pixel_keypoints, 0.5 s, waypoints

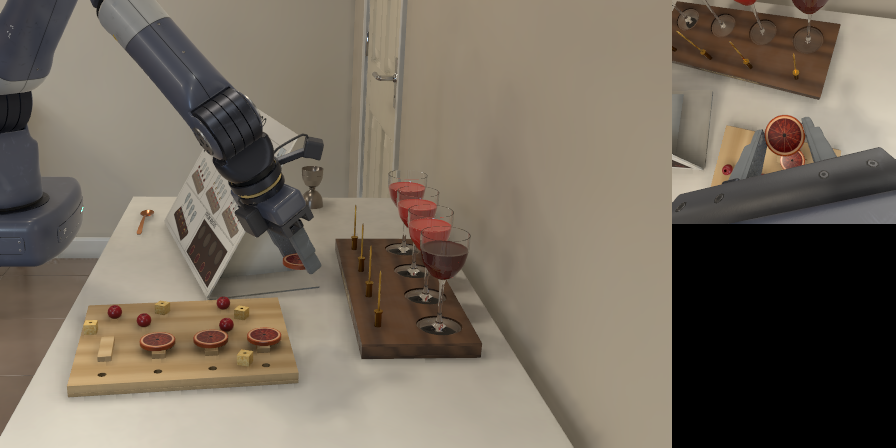R -50 45 1117, 37 75 55, 59 27 -76, 46. Base. Camera 1348, 3 -95 -31

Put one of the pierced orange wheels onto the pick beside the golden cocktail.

R486451525512541516532560520 B500500500
